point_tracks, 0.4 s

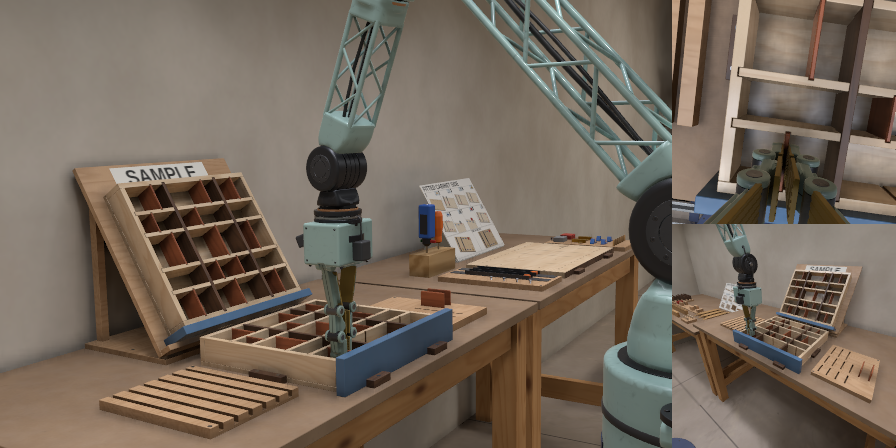R 10 232 1504, 3 99 12, 55 -11 83, 3. Camera 477, -2 -99 -12
0: (338.7, 283.1, 1.490)
1: (336.9, 346.8, 1.494)
2: (343.7, 343.9, 1.514)

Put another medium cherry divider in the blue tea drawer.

0: (339.1, 284.1, 1.490)
1: (335.1, 348.6, 1.489)
2: (345.5, 344.1, 1.519)
